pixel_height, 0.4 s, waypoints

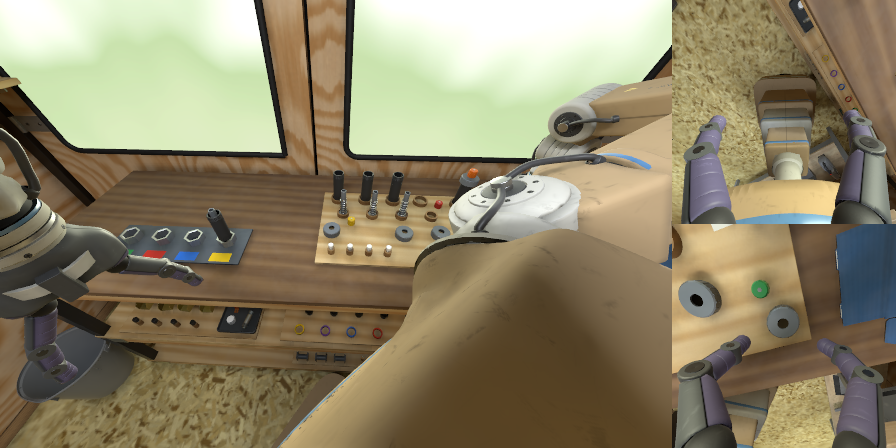R 439 439 399, 0 100 -1, 93 0 -36, 74, tips 0 -45 146, 0 45 146. L -254 288 115, 0 100 0, 62 0 79, 126, tips 0 75 146, 0 -74 147. Base. Head -52 45. Camera 541, 0 71 70, 100 0 0

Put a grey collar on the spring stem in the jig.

R493243060500499500501i500500500 L136317254 B500500500
